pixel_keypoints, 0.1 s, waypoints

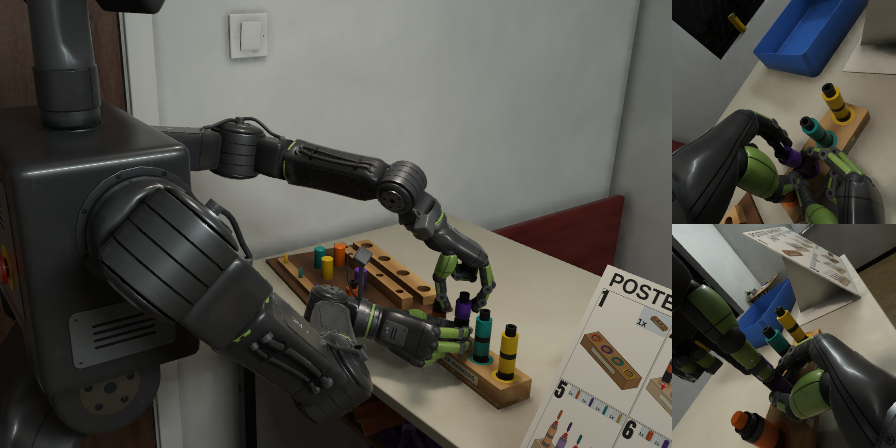R 202 177 1181, 83 10 55, 49 32 -81, 17, tips 16 30 124, 24 62 125, 6 62 125, -10 43 56, -22 41 51. L 204 129 1169, -1 93 35, -100 1 -7, 32, tips 15 -23 124, 23 -70 125, 6 -70 125, -9 -39 64, -22 -40 59. Base. Camera 1405, 2 -93 -36

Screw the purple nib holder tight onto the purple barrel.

R564656500615653495624662505t504530488i498487495m499486494r500500500l500500500 L628514500609620491637610509t500500500i500500500m500499500r499499502l500500500 B500500501
